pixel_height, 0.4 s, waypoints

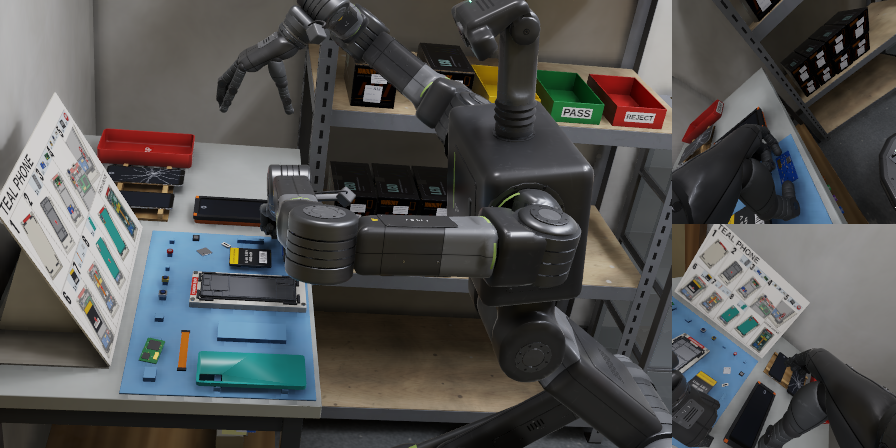R -77 633 1551, 0 100 0, -99 0 -11, 96, tips 15 -12 123, 21 106 124, 4 106 125, -13 107 122, -28 104 102. L 3 889 1478, 0 100 0, 7 0 -100, 23, tips 16 -20 107, 16 -74 108, 6 -43 74, -10 -40 66, -22 -39 60. Base. Camera 886, 5 48 87, 99 -11 0

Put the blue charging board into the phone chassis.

R255106253 L287250000499500501485t500498498i500504498m500500497r500500497l501500497 B500500500
